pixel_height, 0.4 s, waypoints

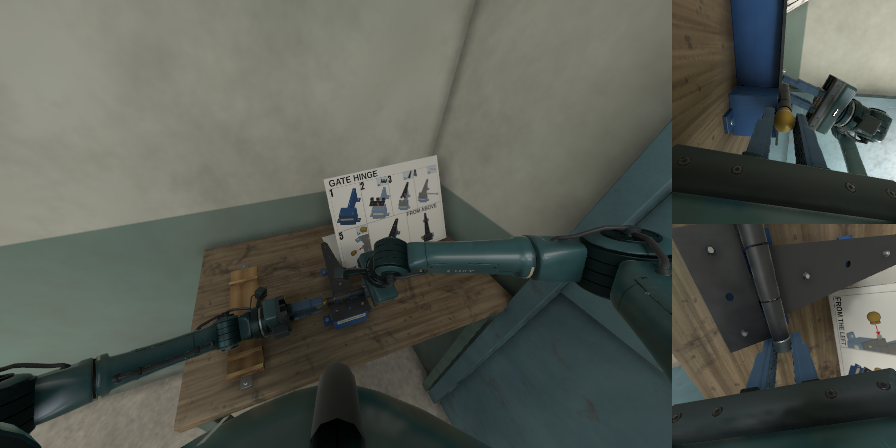R 82 502 344, -8 94 33, -30 -34 89, 18. L -46 505 300, 95 -1 32, 4 -99 -15, 23. Base. Camera 573, 0 64 77, 100 0 0

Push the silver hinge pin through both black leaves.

R365288071500499501482 L317304068565500522491 B500500500
